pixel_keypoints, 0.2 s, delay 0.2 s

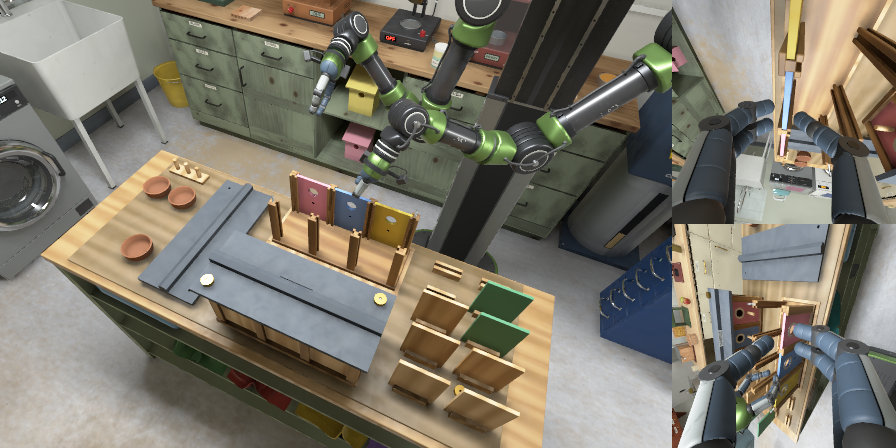R -56 -313 1009, -40 87 29, 12 -26 96, 21, tips 0 -20 145, 12 19 147, -12 19 147. L 62 -97 993, -31 39 87, -44 75 -49, 21, tips 0 20 145, 12 -19 146, -12 -19 146. Base. Camera 936, 4 -62 -78

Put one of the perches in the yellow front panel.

R496255491477320495480321487t500500500i500500500m500500500 L541403490t500500500i500500500m500500500 B500500500
